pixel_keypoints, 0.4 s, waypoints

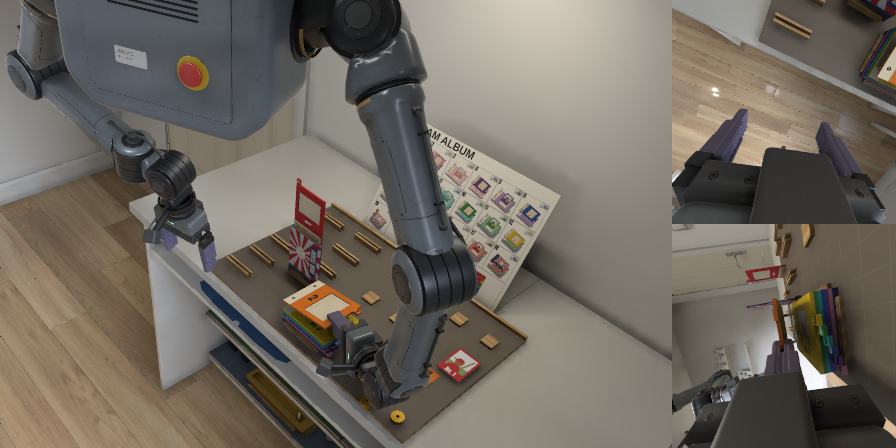R -1 192 1359, -44 -44 78, 2 86 50, 3. L -292 58 1358, 1 70 71, 83 40 -40, 94. Base. Camera 1053, 8 -79 -60

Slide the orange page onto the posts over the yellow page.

R526697502498639503499648501 L344478500 B500500500
